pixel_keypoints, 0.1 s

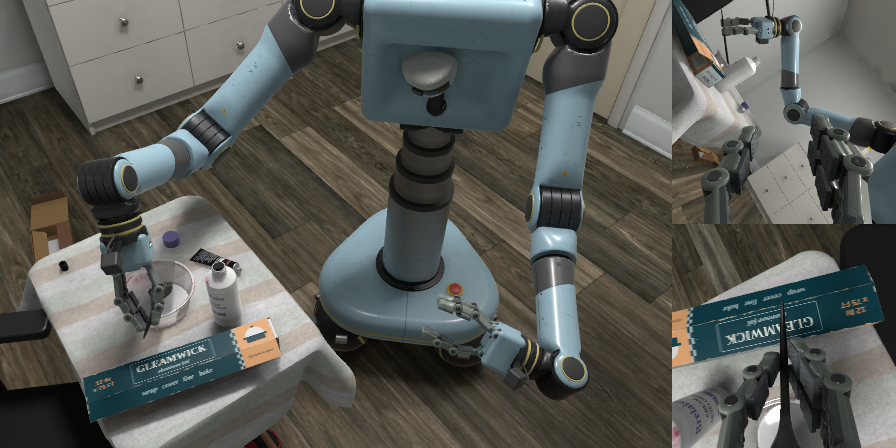R -299 153 947, 17 94 29, -97 21 -10, 8. L 165 155 987, -91 -42 1, 40 -88 -26, 45. Camera 1553, 1 -70 -71

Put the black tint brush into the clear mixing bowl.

R296546515323647514308651515 L663683500
